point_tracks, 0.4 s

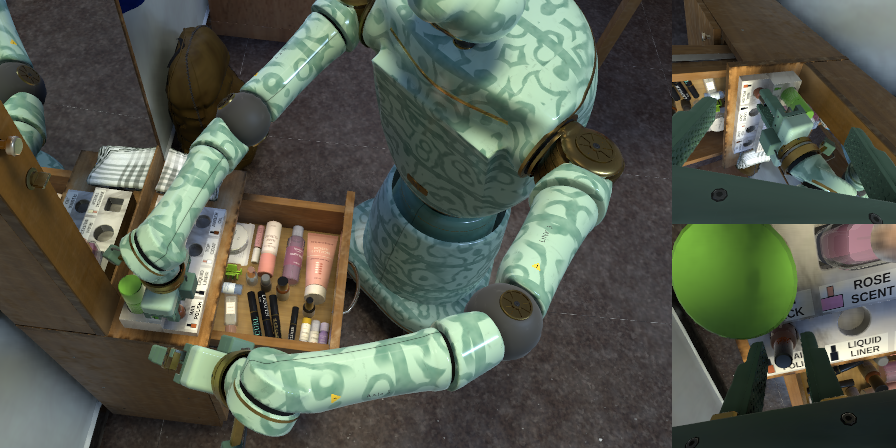R -278 142 1000, -9 51 86, 11 -85 51, 29. L -186 190 776, -56 7 82, -78 -36 -50, 110. Base. Camera 1133, 8 -51 -85
0: (163.4, 274.9, 0.897)
1: (171.5, 317.8, 0.987)
2: (178.6, 291.7, 1.013)
10: (234.9, 377.1, 0.677)
11: (152.3, 352.0, 0.743)
12: (239.1, 375.0, 0.808)
base: (0.000, 0.000, 0.000)

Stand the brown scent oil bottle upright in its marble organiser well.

0: (164.1, 264.9, 0.876)
1: (172.3, 310.1, 0.966)
2: (178.9, 283.6, 0.991)
10: (234.9, 377.2, 0.677)
11: (152.0, 352.0, 0.743)
12: (239.2, 375.2, 0.809)
